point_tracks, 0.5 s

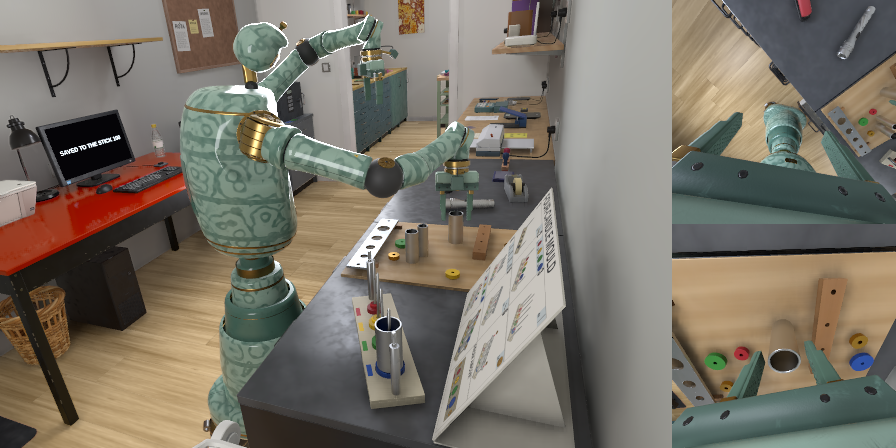R 331 -23 1239, 4 98 21, 98 0 -20, 56. L 125 -417 1497, 8 92 38, 24 35 -90, 110. Base. Camera 569, -8 -92 -38
0: (455.6, 171.2, 1.214)
1: (440.9, 214.9, 1.247)
2: (469.4, 214.8, 1.232)
10: (370.7, 59.4, 1.451)
11: (379.0, 99.7, 1.439)
12: (366.7, 95.7, 1.556)
base: (0.000, 0.000, 0.000)

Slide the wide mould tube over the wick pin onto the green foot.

0: (455.4, 173.8, 1.216)
1: (448.2, 217.3, 1.245)
2: (461.7, 217.2, 1.238)
10: (370.6, 59.4, 1.451)
11: (379.0, 99.7, 1.438)
12: (366.6, 95.6, 1.556)
